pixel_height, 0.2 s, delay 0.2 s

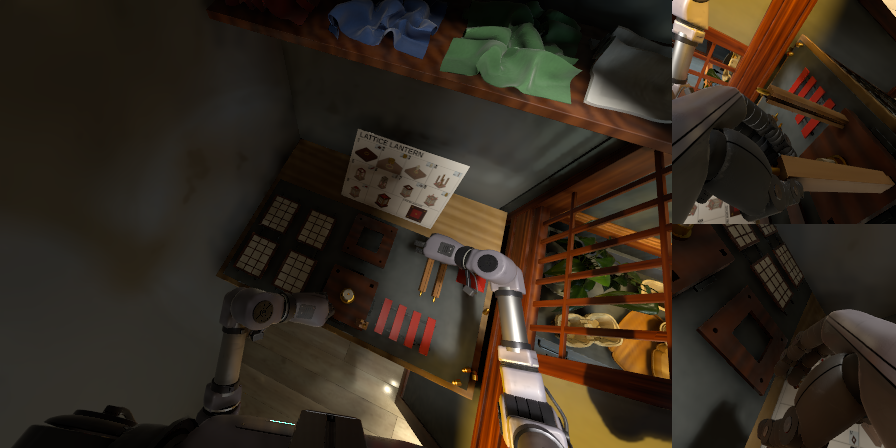R 309 757 198, 13 94 32, -92 0 38, 43, tips 15 18 125, 23 76 125, 5 75 125, -11 40 66, -27 38 59. L -51 699 27, 13 93 35, -92 -1 38, 16, tips 14 -31 124, 22 -62 125, 5 -62 125, -12 -42 56, -28 -40 51. Base. Camera 949, 0 93 36, 100 0 0

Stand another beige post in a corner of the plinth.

R428250192500500500499t500500500i500500500r500500499l500500500 L317303248500500500485t504471488i499514495m500515494r500500500l500500500 B500500500
